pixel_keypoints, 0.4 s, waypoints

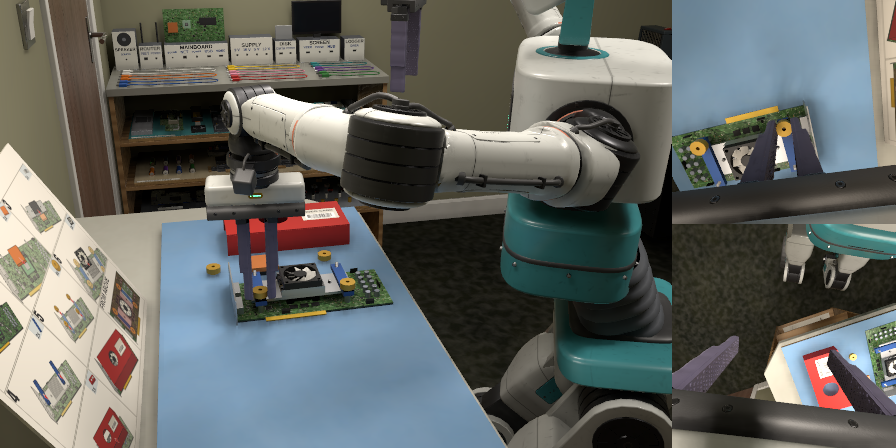R 123 -265 1228, 0 91 41, -26 40 -88, 128. L -108 91 974, 0 91 42, -99 5 -11, 20. Base. Camera 1393, 0 -91 -41

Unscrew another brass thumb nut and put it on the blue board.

R570175500 L420480500406597498442593502 B500500500
